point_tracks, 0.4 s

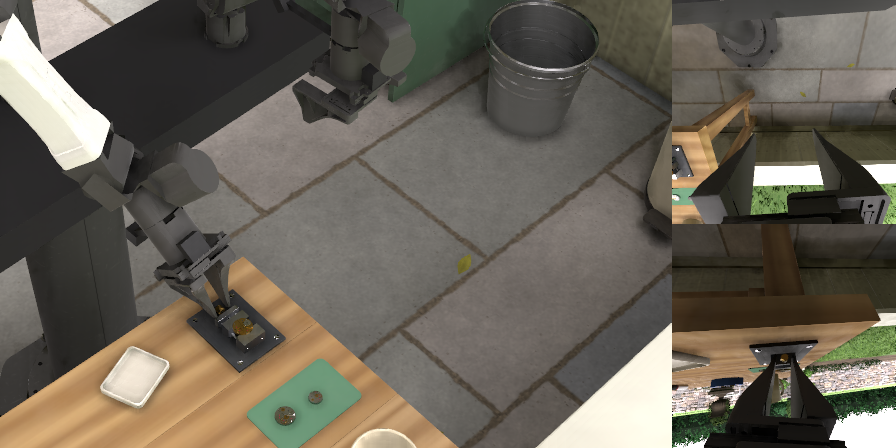R -156 106 1467, 55 79 26, 71 -61 35, 20. L -15 -173 1591, -2 67 74, 66 -55 52, 75. Camera 1195, 5 -66 -75
0: (161.8, 231.6, 1.436)
1: (204.6, 313.8, 1.460)
2: (227.3, 294.6, 1.474)
10: (326.2, 34.0, 1.502)
11: (346.3, 84.8, 1.616)
12: (302.1, 117.8, 1.567)

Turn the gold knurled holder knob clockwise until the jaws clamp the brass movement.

0: (195.1, 214.6, 1.466)
1: (208.6, 306.3, 1.456)
2: (227.4, 300.2, 1.482)
10: (326.0, 33.9, 1.502)
11: (346.3, 84.7, 1.616)
12: (302.1, 117.8, 1.567)
